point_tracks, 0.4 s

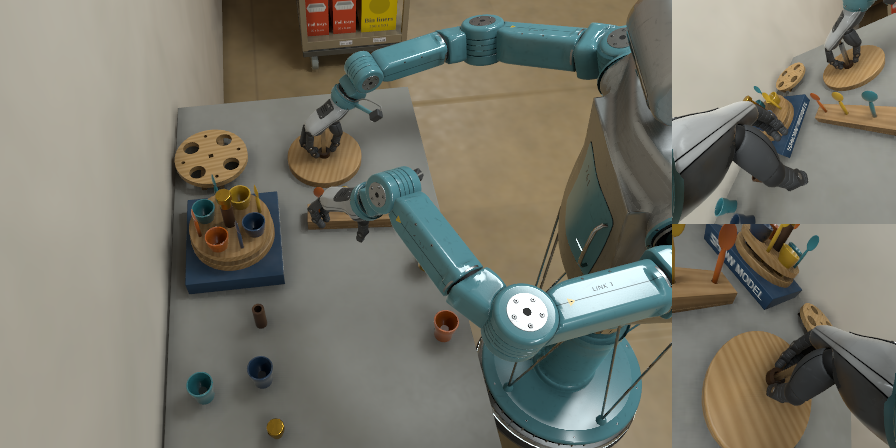R -31 -174 1527, 2 58 81, -96 25 -15, 25, tips 14 23 125, 21 64 126, 5 62 125. L 12 7 1232, 1 59 81, 85 42 -31, 63, tips 15 -8 125, 21 -86 126, 4 -86 125. Base. Camera 1170, -2 -59 -81
0: (319.6, 112.1, 1.430)
1: (330.9, 146.7, 1.531)
2: (312.7, 151.1, 1.524)
3: (0.014, 0.023, 0.125)
4: (0.021, 0.064, 0.126)
5: (0.005, 0.062, 0.125)
10: (341.1, 186.4, 1.135)
11: (360.2, 235.7, 1.219)
12: (322.6, 217.4, 1.245)
13: (0.015, -0.008, 0.125)
14: (0.021, -0.086, 0.126)
15: (0.004, -0.086, 0.125)
base: (0.000, 0.000, 0.000)

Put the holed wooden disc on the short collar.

0: (318.4, 91.5, 1.382)
1: (334.3, 127.7, 1.484)
2: (307.1, 134.2, 1.474)
3: (0.015, 0.017, 0.125)
4: (0.021, 0.076, 0.126)
5: (0.005, 0.076, 0.126)
10: (341.1, 186.3, 1.135)
11: (360.2, 235.6, 1.219)
12: (322.5, 217.3, 1.245)
13: (0.015, -0.008, 0.124)
14: (0.021, -0.087, 0.126)
